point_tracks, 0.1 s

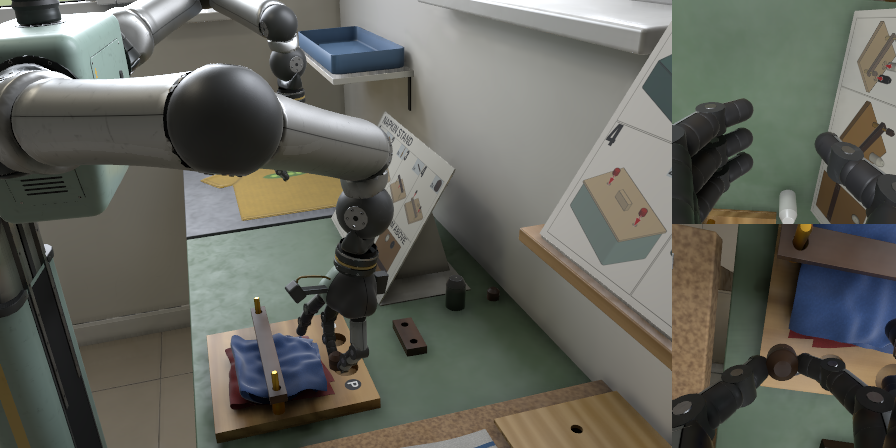R 3 193 902, -15 91 39, -47 -42 78, 17, tips 0 -19 144, 23 78 145, 0 15 146, -23 82 143. L -86 -125 1363, 6 90 43, 97 -15 19, 46, tips 0 33 145, 23 -31 146, 0 -31 146, -23 -31 147. Base. Camera 662, -6 -90 -43
0: (350.3, 283.0, 0.854)
1: (343.3, 360.8, 0.887)
2: (331.5, 346.2, 0.916)
3: (0.000, -0.019, 0.144)
4: (0.023, 0.078, 0.145)
5: (0.000, 0.015, 0.146)
6: (-0.023, 0.082, 0.143)
10: (291.8, 114.8, 1.312)
11: (310.7, 165.3, 1.370)
12: (281.9, 169.2, 1.357)
13: (0.000, 0.033, 0.145)
14: (0.023, -0.031, 0.146)
15: (0.000, -0.031, 0.146)
16: (-0.023, -0.031, 0.147)
base: (0.000, 0.000, 0.000)

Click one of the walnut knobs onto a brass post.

0: (315.2, 279.5, 0.839)
1: (306.1, 355.6, 0.878)
2: (299.8, 346.9, 0.895)
3: (0.000, 0.004, 0.134)
4: (0.023, 0.079, 0.144)
5: (0.000, -0.017, 0.128)
6: (-0.023, 0.080, 0.145)
10: (291.8, 115.0, 1.312)
11: (310.6, 165.6, 1.370)
12: (281.9, 169.5, 1.357)
13: (0.000, 0.032, 0.145)
14: (0.023, -0.030, 0.146)
